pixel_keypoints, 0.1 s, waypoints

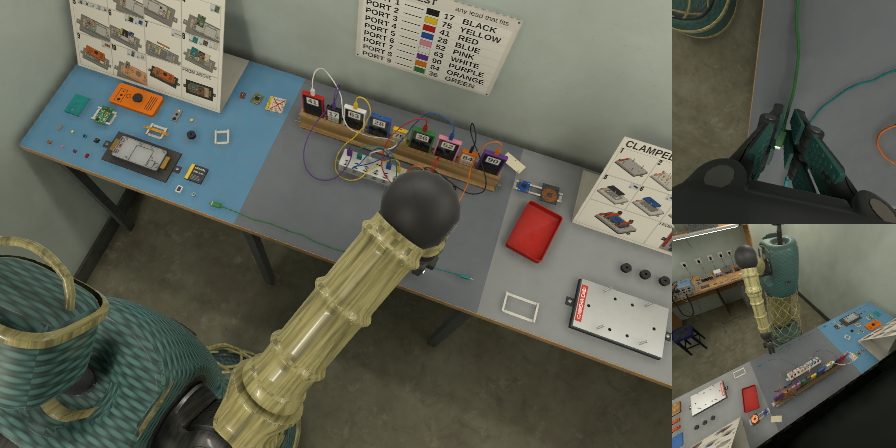R 217 117 1441, 2 30 95, 44 -86 26, 12. Base. Camera 2242, 0 -38 -93

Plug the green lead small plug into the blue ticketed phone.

R569524457566530467571521461 B500500500
